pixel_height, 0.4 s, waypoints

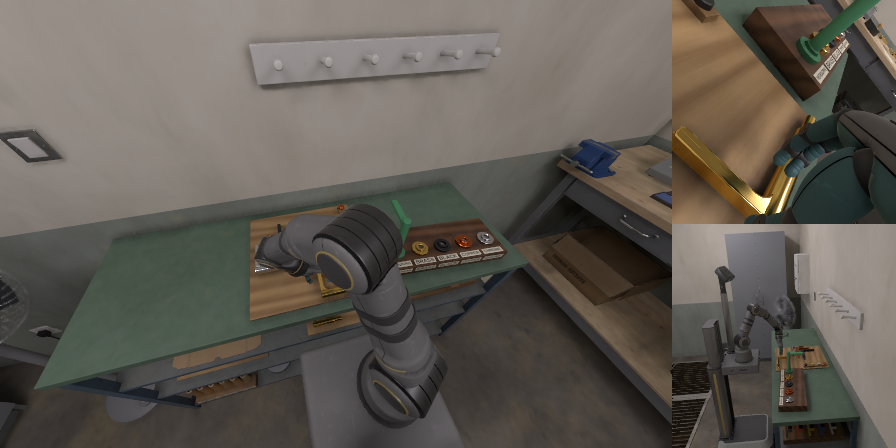R -49 621 343, 1 100 -2, 97 -1 24, 43, tips 13 11 104, 18 67 105, 4 67 105. Base. Camera 688, 0 73 68, 100 0 0

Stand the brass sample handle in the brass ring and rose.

R319279061500500501500t500500500i500501499m500499500
